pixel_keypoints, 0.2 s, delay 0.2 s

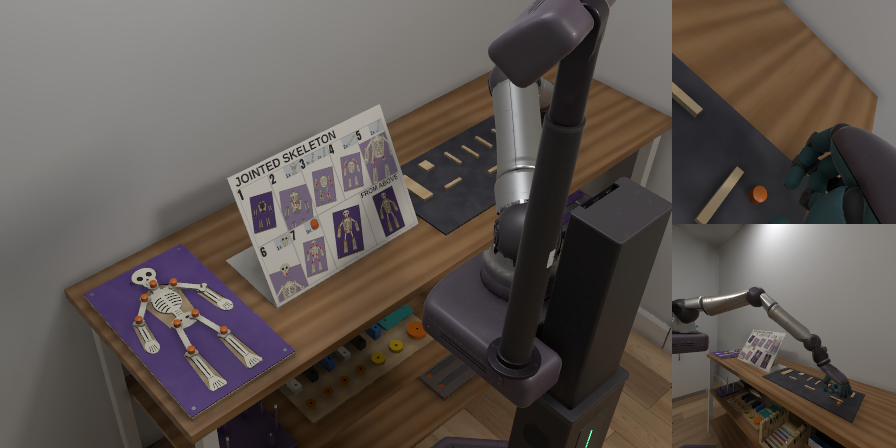R 541 -206 2224, -1 75 66, 66 -49 57, 13, tips 17 27 106, 18 67 108, 6 44 74, -10 40 66, -21 39 60. Base. Camera 1364, 0 -75 -66

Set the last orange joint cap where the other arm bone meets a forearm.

R716321501706382502711376500t500499500i500500500m500500501r500500499l500500500 B500500500
